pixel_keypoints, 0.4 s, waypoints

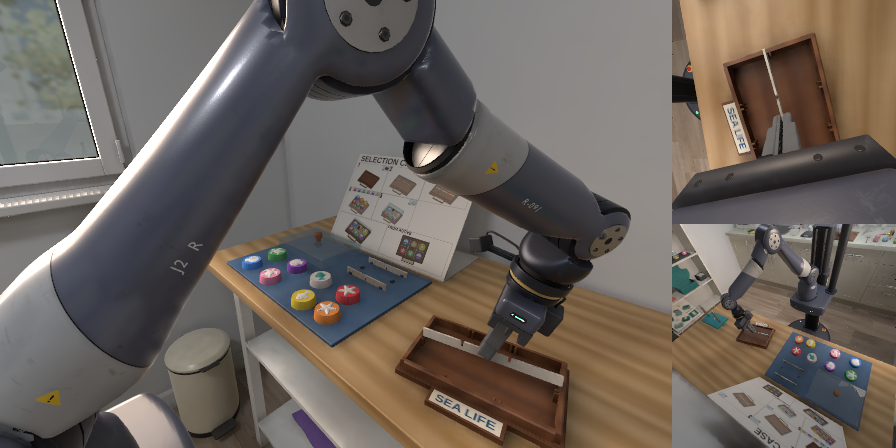R 229 186 461, -22 84 49, 60 -28 75, 2. Base. Camera 388, -3 -94 -33

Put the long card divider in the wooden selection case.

R690602509647693511651683504 B500500500
